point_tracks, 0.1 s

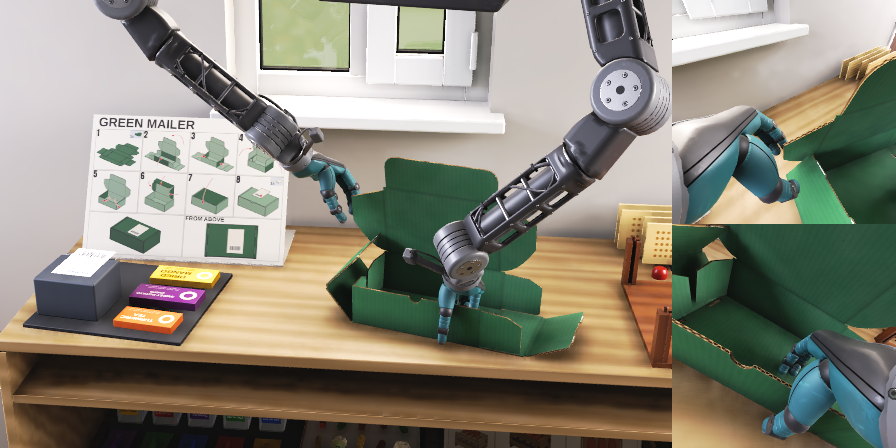R 201 182 1783, -13 91 39, 38 -32 87, 61, tips 15 7 125, 23 79 125, 6 87 123, -10 40 65. L 21 -23 1893, 40 91 12, -43 30 -85, 44, tips 15 -23 124, 23 -81 125, 6 -82 125, -10 -41 66. Base. Camera 867, 1 -92 -38
0: (460.6, 265.3, 1.736)
1: (441.8, 335.6, 1.747)
2: (454.9, 316.9, 1.818)
3: (0.015, 0.007, 0.125)
4: (0.023, 0.079, 0.125)
5: (0.006, 0.087, 0.123)
6: (-0.010, 0.040, 0.065)
10: (320.3, 152.3, 1.879)
11: (338.7, 215.8, 1.866)
12: (353.0, 206.0, 1.920)
13: (0.015, -0.023, 0.124)
14: (0.023, -0.081, 0.125)
15: (0.006, -0.082, 0.125)
16: (-0.010, -0.041, 0.066)
base: (0.000, 0.000, 0.000)

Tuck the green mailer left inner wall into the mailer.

0: (461.3, 271.1, 1.740)
1: (441.8, 341.3, 1.747)
2: (454.7, 324.2, 1.819)
3: (0.015, 0.006, 0.124)
4: (0.023, 0.082, 0.126)
5: (0.006, 0.083, 0.125)
10: (305.9, 152.3, 1.877)
11: (323.5, 216.0, 1.873)
12: (337.9, 206.4, 1.916)
13: (0.015, -0.025, 0.124)
14: (0.024, -0.076, 0.125)
15: (0.006, -0.076, 0.125)
16: (-0.010, -0.041, 0.067)
